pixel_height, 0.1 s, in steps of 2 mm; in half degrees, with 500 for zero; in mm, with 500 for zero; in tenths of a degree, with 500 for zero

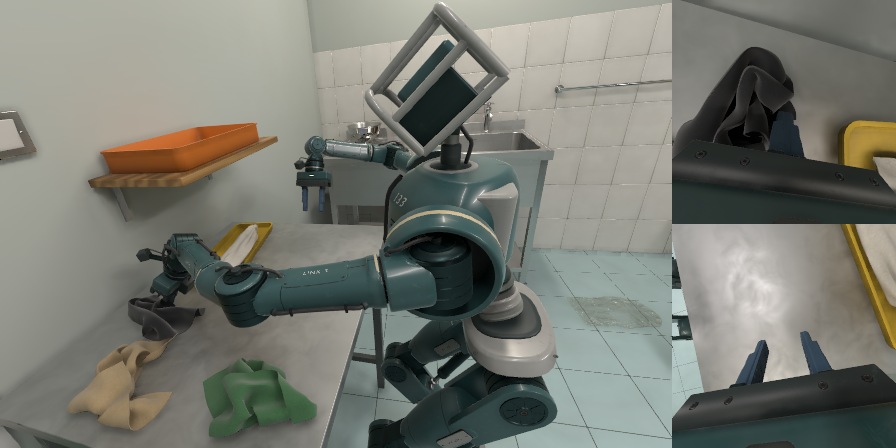R -119 393 989, -12 90 -41, -96 -1 28, 46. L -500 492 670, -54 83 15, 27 0 96, 0. Base. Camera 1330, -4 42 91, 99 10 0

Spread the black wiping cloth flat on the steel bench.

R312207468 L169301416500500499500
